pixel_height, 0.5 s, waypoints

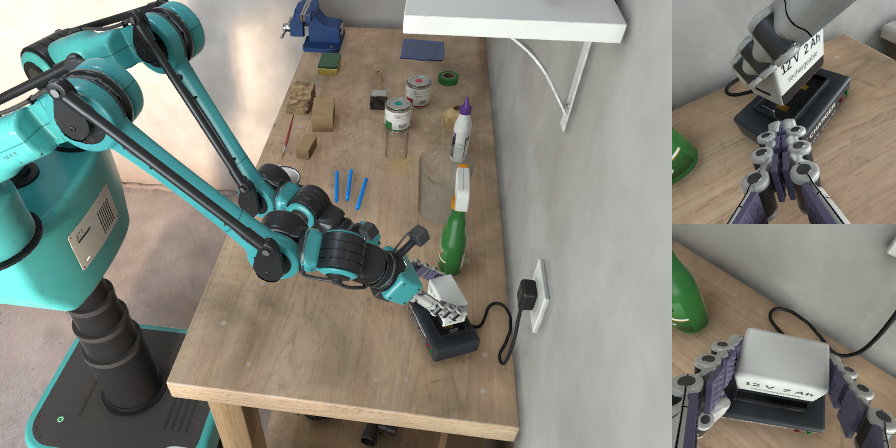R 182 790 647, 73 65 21, 28 0 -96, 74. L 127 837 695, 76 50 -41, -48 0 -88, 0. Camera 895, -2 69 73, 100 2 0

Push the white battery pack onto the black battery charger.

R446293106500500500490 L411293050
